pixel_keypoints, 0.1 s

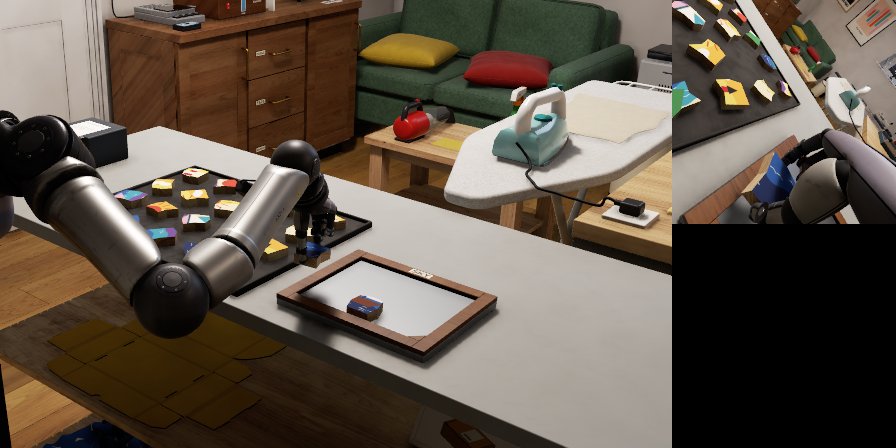R -40 40 1432, -4 92 40, 38 -36 85, 30, tips 13 9 104, 12 65 105, 5 38 53, -9 36 47. Base. Camera 1522, 3 -92 -39

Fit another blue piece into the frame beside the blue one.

R514453470505567476515554466t501513499i501488499m500500501r500500500 B500500500
